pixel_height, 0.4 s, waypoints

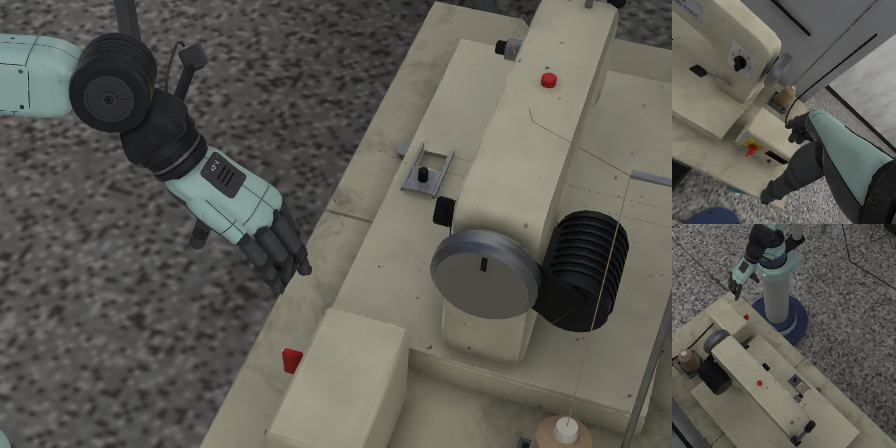R -97 858 769, 0 100 0, 94 0 -35, 91, tips 15 -12 123, 19 105 124, 4 82 122, -13 88 122, -28 96 106. Camera 1117, -1 73 69, 100 1 0

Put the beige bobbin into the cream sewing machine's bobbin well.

R249253259500500500481i497500500m502461457r503451448l506442456
